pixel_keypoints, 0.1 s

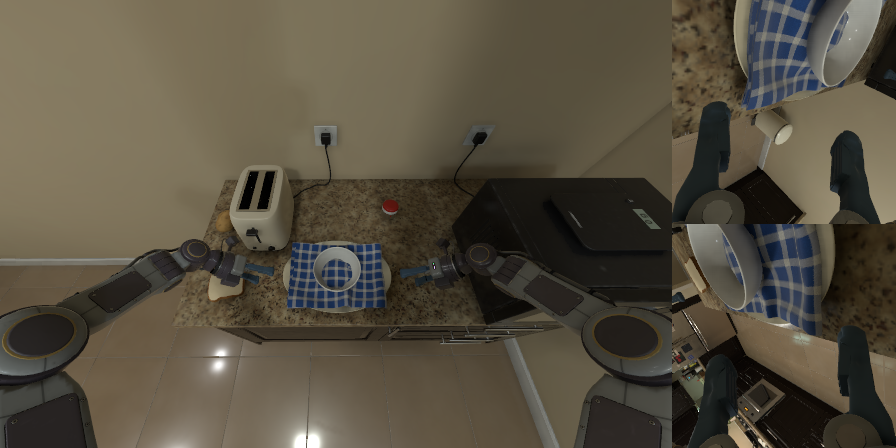R 211 148 620, -74 37 57, 68 42 60, 72. L -206 143 623, 73 39 56, 68 -41 -60, 72. Base. Camera 737, 0 -56 -83

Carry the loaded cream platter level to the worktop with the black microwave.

done
